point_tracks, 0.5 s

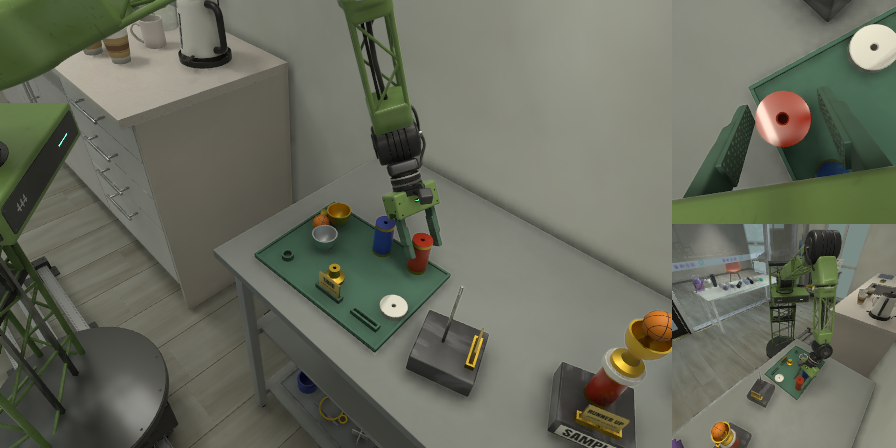R 191 55 974, 28 94 20, -84 34 -42, 65. Base. Camera 766, 4 -74 -67
0: (409.4, 195.7, 0.951)
1: (437.6, 241.4, 0.992)
2: (408.0, 255.6, 0.956)
base: (0.000, 0.000, 0.000)

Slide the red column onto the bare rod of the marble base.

0: (409.3, 195.6, 0.950)
1: (432.2, 243.9, 0.985)
2: (413.7, 252.8, 0.963)
